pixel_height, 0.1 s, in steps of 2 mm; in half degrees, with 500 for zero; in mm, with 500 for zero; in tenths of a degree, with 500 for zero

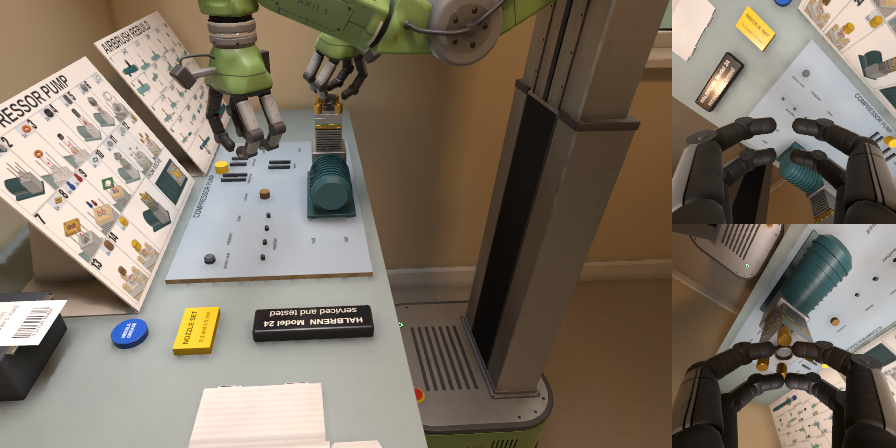R -9 270 869, -18 96 20, -74 0 -67, 16, tips 19 -16 131, 18 16 131, -18 8 129, -18 -8 130. L -132 267 602, 0 100 0, -69 0 73, 15, tips 19 15 131, 18 -16 131, -18 -15 130, -18 15 130. Base. Camera 1278, 0 55 84, 100 0 0

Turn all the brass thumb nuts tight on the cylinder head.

R328091509498468495506t500497500i500504500m500510501r500490501 L246150506t500500500i500500500m500501500r500500500 B500500500
